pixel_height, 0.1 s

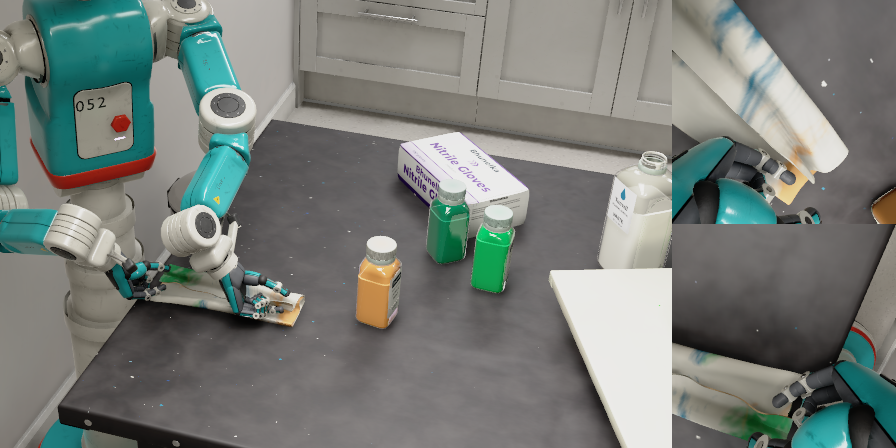R -215 857 1172, 80 25 55, -23 97 -11, 12, tips 10 16 82, 10 46 83, 4 29 49, -6 26 44, -14 26 39. L -47 858 1128, 97 25 -6, 25 -97 -2, 11, tips 10 -16 82, 10 -46 83, 4 -29 49, -6 -26 43, -14 -26 40. Camera 888, 2 54 84, 100 -3 0

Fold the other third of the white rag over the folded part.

R158279034t500500500i500500500m500500500r500500500l500500500 L277303032500500500501t500500500i500500500m500500500l500500500
